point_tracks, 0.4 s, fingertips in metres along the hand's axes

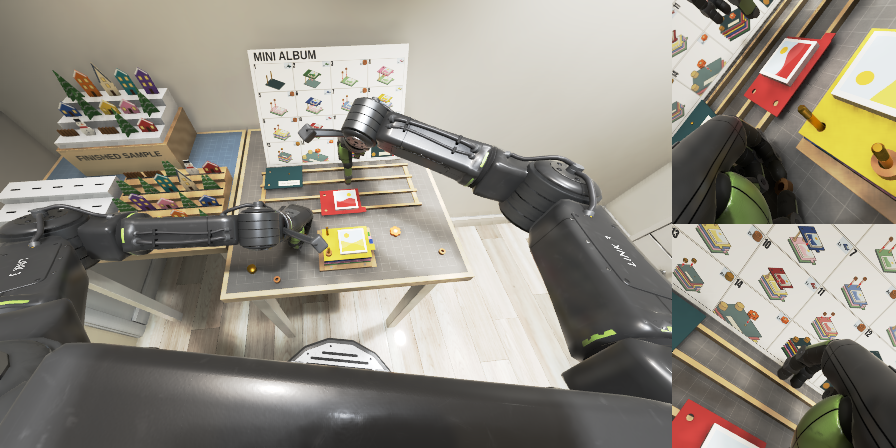R 26 -148 639, 1 56 83, -9 -83 56, 75, tips 15 2 124, 24 91 126, 6 92 125, -10 41 66, -21 39 59. L -83 35 633, 0 55 84, -32 79 -52, 3, tips 18 -34 106, 18 -58 107, 6 -44 70, -10 -40 62, -21 -39 56. Base. Head 5 57. Camera 547, 0 -55 -84
0: (346.7, 124.9, 0.539)
1: (347.2, 179.3, 0.613)
2: (343.2, 153.8, 0.665)
3 thumb: (0.015, 0.002, 0.124)
4 index: (0.024, 0.091, 0.126)
5 middle: (0.006, 0.092, 0.125)
6 ring: (-0.010, 0.041, 0.066)
7 little: (-0.021, 0.039, 0.059)
10: (296.8, 209.1, 0.533)
11: (301.0, 240.4, 0.628)
12: (304.4, 233.2, 0.639)
13 thumb: (0.018, -0.034, 0.106)
14 index: (0.018, -0.058, 0.107)
15 middle: (0.006, -0.044, 0.070)
16 ring: (-0.010, -0.040, 0.062)
17 little: (-0.021, -0.039, 0.056)
base: (0.000, 0.000, 0.000)
head: (0.086, 0.987)

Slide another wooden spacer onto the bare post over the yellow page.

0: (346.6, 124.9, 0.539)
1: (347.1, 179.4, 0.612)
2: (343.1, 153.7, 0.665)
4 index: (0.024, 0.092, 0.126)
5 middle: (0.006, 0.091, 0.125)
10: (301.5, 198.9, 0.502)
11: (305.2, 233.1, 0.597)
12: (308.5, 226.5, 0.608)
13 thumb: (0.018, -0.038, 0.104)
14 index: (0.019, -0.052, 0.105)
15 middle: (0.006, -0.044, 0.065)
16 ring: (-0.010, -0.041, 0.057)
17 little: (-0.021, -0.040, 0.052)
